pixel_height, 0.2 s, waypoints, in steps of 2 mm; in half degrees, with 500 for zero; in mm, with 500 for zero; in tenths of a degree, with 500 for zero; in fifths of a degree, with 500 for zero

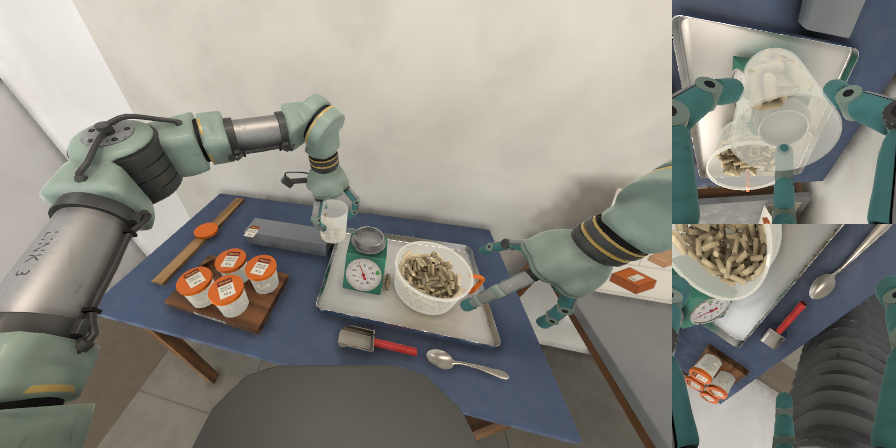R 290 346 227, -22 95 21, -13 18 -97, 142, tips 0 -83 146, 71 41 147, -71 41 146. L -10 354 455, 9 98 15, -49 -9 87, 70, tips 0 42 146, 38 -21 146, -38 -22 146. Base. Head 0 40. Camera 1368, 0 65 76, 100 0 0

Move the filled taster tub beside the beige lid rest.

R499289511t500500500i500500500m500500500 L311224492499498500485t500495499i493504499m509504499 B500500500 E500500
